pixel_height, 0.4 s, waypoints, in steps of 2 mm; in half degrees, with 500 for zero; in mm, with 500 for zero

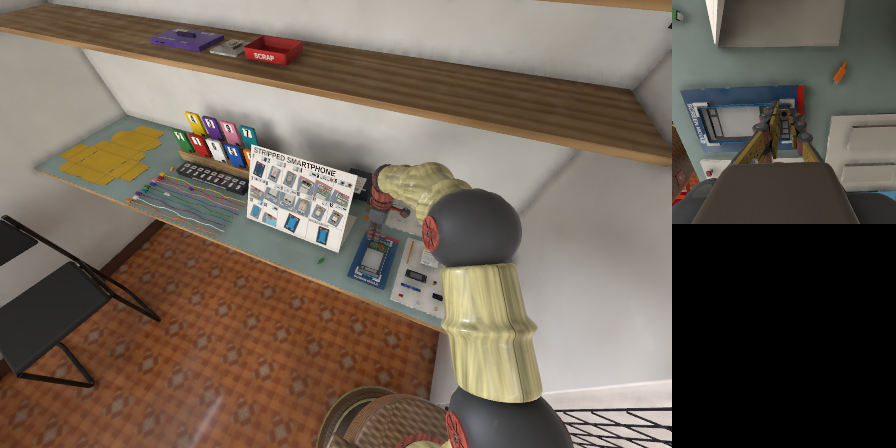R 146 762 537, -1 100 1, 38 0 92, 13. Camera 1613, 0 79 61, 100 0 0

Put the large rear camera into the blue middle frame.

R373234422500499500497
